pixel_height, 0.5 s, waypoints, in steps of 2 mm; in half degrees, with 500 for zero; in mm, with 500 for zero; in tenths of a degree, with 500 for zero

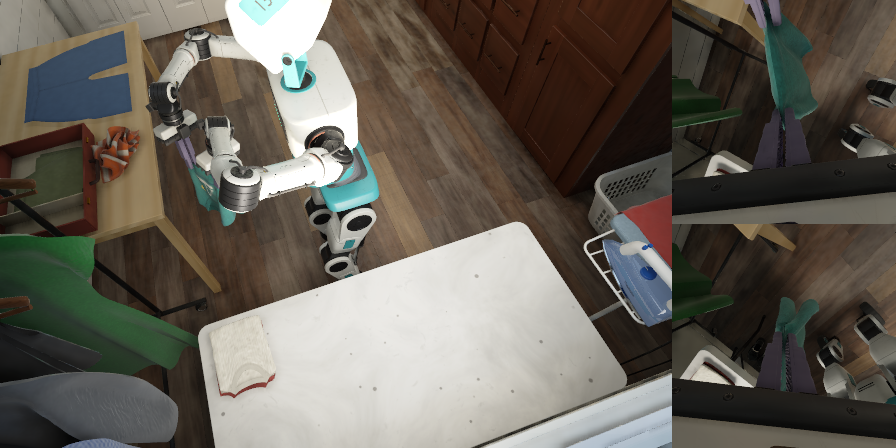R -560 1078 898, 1 98 -22, 61 17 77, 6. L -454 1078 814, -29 96 1, 61 17 77, 5. Base. Camera 2115, -6 86 51, 100 7 0

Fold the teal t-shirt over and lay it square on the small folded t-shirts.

R190163518500500500501 L218182518500499500497 B558507646
